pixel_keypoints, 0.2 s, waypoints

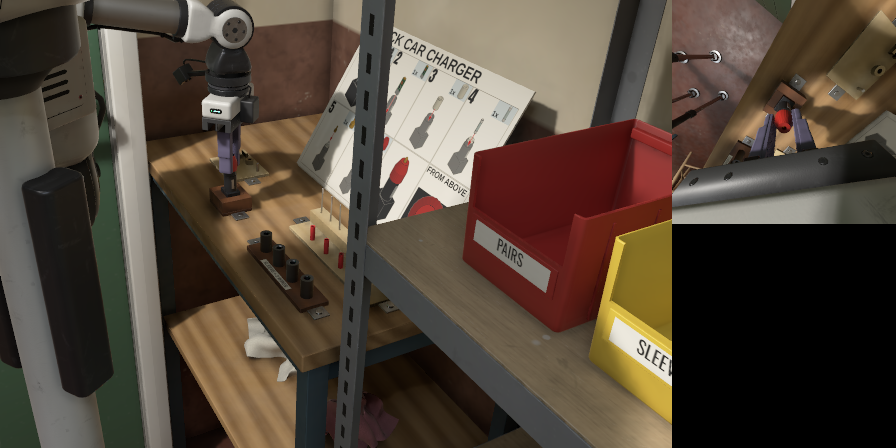R -174 -102 1203, -6 87 48, 22 -46 86, 23. Base. Camera 1447, 5 -87 -49

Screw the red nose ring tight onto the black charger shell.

R392304501390415503397401499 B500500500
